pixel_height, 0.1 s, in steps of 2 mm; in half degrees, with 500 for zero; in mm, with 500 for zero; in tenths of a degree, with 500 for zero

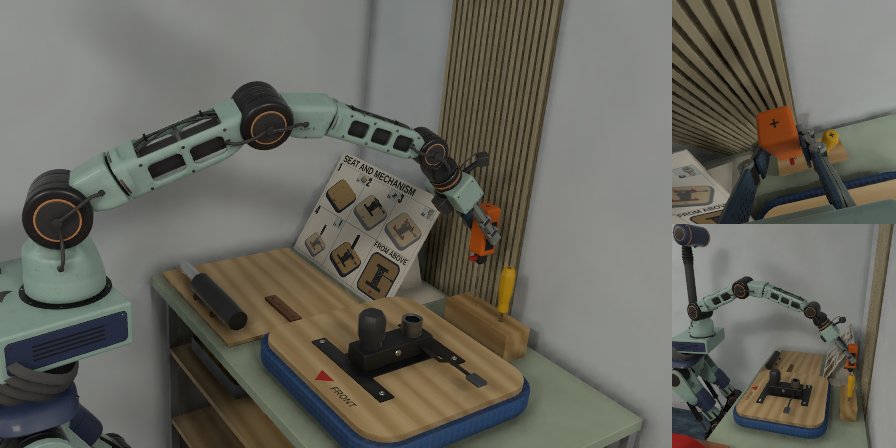R 356 601 1497, 56 74 37, 55 0 -84, 41. Base. Camera 1563, 2 37 93, 100 -6 0

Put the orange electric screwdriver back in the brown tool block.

R482232478500500500490 B500500500
